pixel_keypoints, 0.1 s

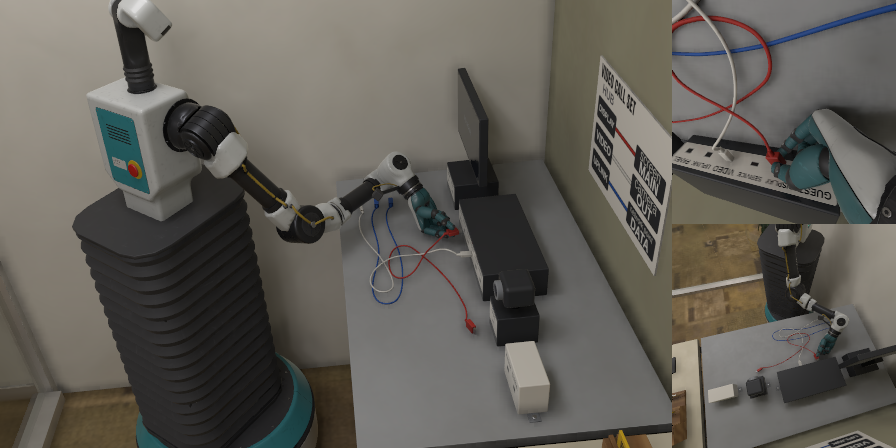R 293 16 1945, 73 38 -57, 6 80 60, 1, tips 15 35 124, 16 56 126, 7 45 65, -10 42 58, -22 41 52. Base. Camera 1192, -10 -82 -57

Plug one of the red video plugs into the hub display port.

R577481502612504502612511499t501507498i501492498m500500500r500500500l500500500 B500500500
